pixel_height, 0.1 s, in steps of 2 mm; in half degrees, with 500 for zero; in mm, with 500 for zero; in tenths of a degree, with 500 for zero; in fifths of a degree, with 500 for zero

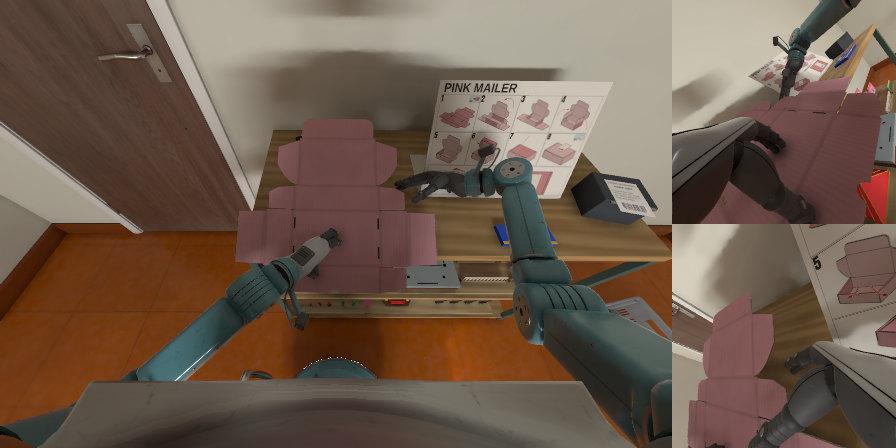R 185 452 405, -92 27 -27, -10 50 86, 96, tips 15 -12 123, 21 106 124, 4 106 125. L -24 526 252, 24 91 34, -54 41 -73, 84, tips 15 3 125, 21 -96 125, 4 -96 125. Base. Head 0 56. Camera 1300, 0 83 56, 100 0 0

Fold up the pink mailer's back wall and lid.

R390195415500492505500t500500500i500500500m500500500 L325257385500500500499t501499500i500500500m500500500 B500500500 E500500
